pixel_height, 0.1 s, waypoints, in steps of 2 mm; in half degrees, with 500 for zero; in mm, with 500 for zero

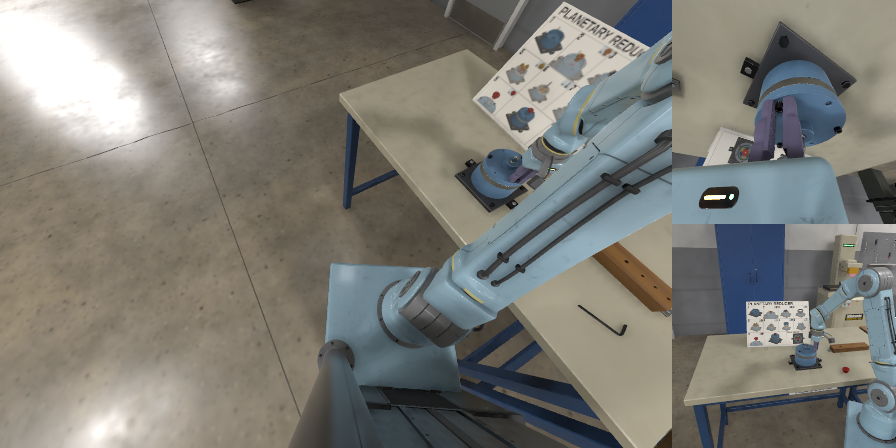R 466 468 359, 0 100 1, -95 -1 31, 9. Camera 1428, 0 90 43, 100 0 0

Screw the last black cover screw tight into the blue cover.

R517176480500599501491
